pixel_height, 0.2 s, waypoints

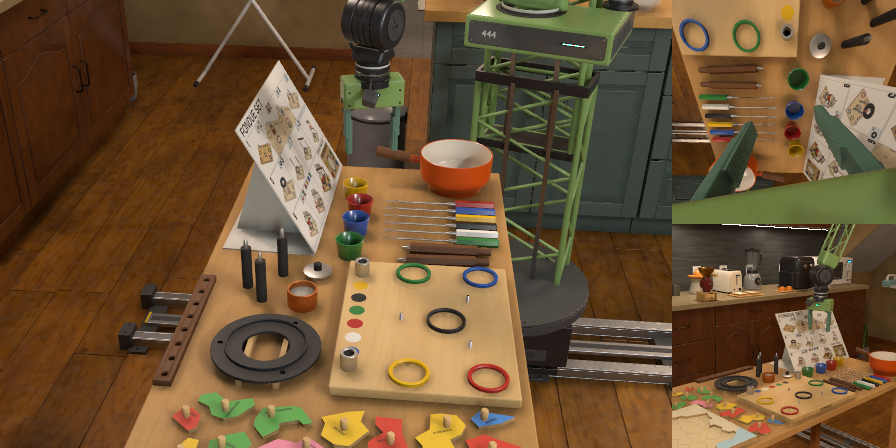R 68 655 1480, 1 100 1, -99 1 -17, 76. Base. Camera 885, 0 49 87, 100 0 0

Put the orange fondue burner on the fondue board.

R354176190499477501500 B500500500
